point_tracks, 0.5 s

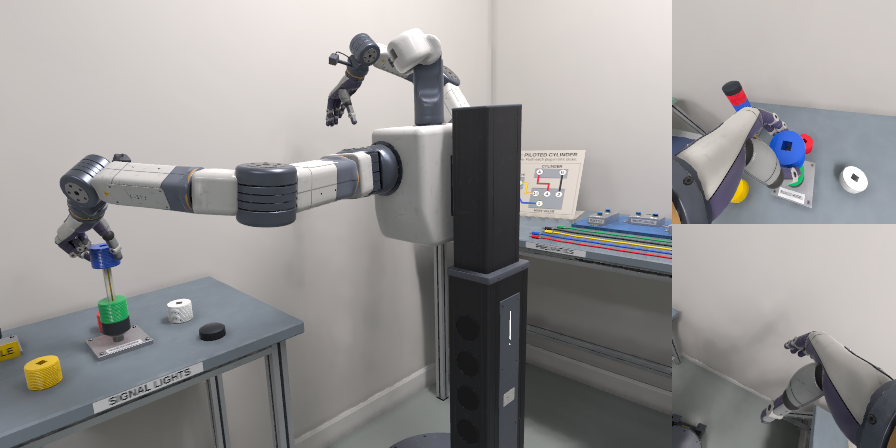R 16 -315 1464, 6 98 21, -63 -12 77, 96, tips 15 -12 123, 21 106 124, 4 106 125, -13 107 122, -28 104 102. L -483 61 985, 19 76 63, 95 2 -31, 49, tips 15 -12 124, 24 -77 125, 6 -77 125, -10 -42 56, -22 -42 51. Base. Camera 1261, -6 -98 -21
0: (337.9, 80.0, 1.439)
1: (352.7, 119.7, 1.420)
2: (328.6, 121.3, 1.508)
3: (0.015, -0.012, 0.123)
4: (0.021, 0.106, 0.124)
5: (0.004, 0.106, 0.125)
6: (-0.013, 0.107, 0.122)
7: (-0.028, 0.104, 0.102)
10: (70.7, 207.3, 0.910)
11: (115.2, 253.1, 0.975)
12: (88.4, 251.7, 0.996)
13: (0.015, -0.012, 0.124)
14: (0.024, -0.077, 0.125)
15: (0.006, -0.077, 0.125)
16: (-0.010, -0.042, 0.056)
17: (-0.022, -0.042, 0.051)
base: (0.000, 0.000, 0.000)

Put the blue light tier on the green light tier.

0: (337.9, 80.0, 1.439)
1: (352.7, 119.7, 1.420)
2: (328.6, 121.3, 1.509)
10: (76.6, 240.3, 0.925)
11: (117.2, 283.3, 0.991)
12: (96.3, 281.8, 1.007)
13: (0.016, -0.035, 0.121)
14: (0.023, -0.066, 0.124)
15: (0.006, -0.065, 0.122)
16: (-0.011, -0.043, 0.056)
17: (-0.021, -0.041, 0.052)
